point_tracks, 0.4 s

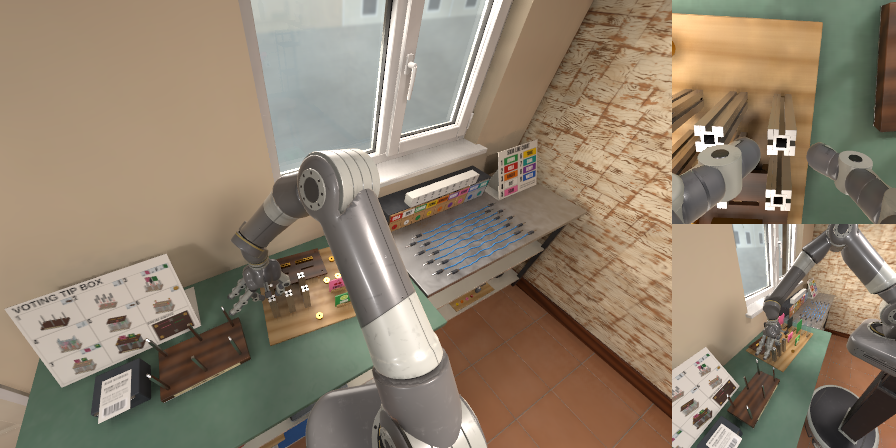R -227 239 902, 0 71 70, -94 24 -25, 34, tips 0 -30 176, 30 122 160, 0 27 178, -30 122 160. Base. Camera 963, 0 -71 -70
0: (261.9, 272.5, 0.819)
1: (276.4, 290.6, 0.909)
2: (260.6, 295.4, 0.896)
3: (0.000, -0.030, 0.176)
4: (0.030, 0.122, 0.160)
5: (0.000, 0.027, 0.178)
6: (-0.030, 0.122, 0.160)
base: (0.000, 0.000, 0.000)

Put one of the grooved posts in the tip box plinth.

0: (263.7, 278.1, 0.840)
1: (277.8, 295.2, 0.931)
2: (262.4, 299.9, 0.918)
4: (0.030, 0.126, 0.155)
5: (0.000, 0.028, 0.178)
6: (-0.030, 0.126, 0.155)
